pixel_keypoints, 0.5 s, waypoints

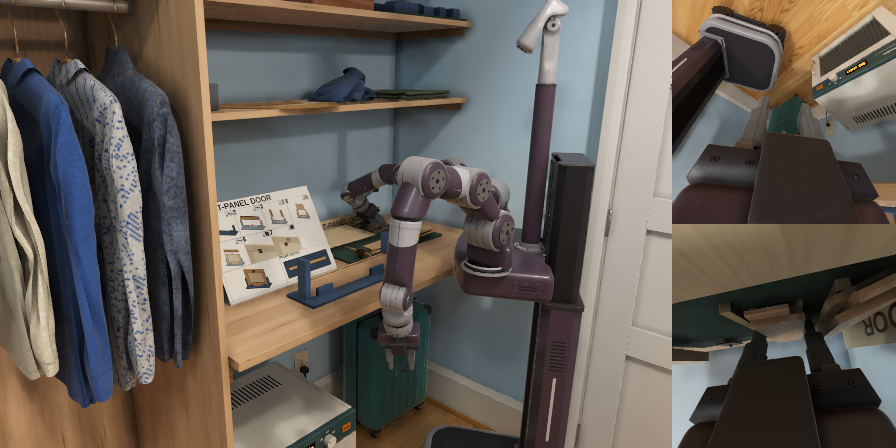R 175 -7 2186, 55 53 64, -65 -20 73, 49. L 164 347 1315, 12 82 56, -98 0 21, 40. Base. Camera 1514, -1 -96 -28

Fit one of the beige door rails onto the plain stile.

R526456495546483497536480493 L561654500 B500500500
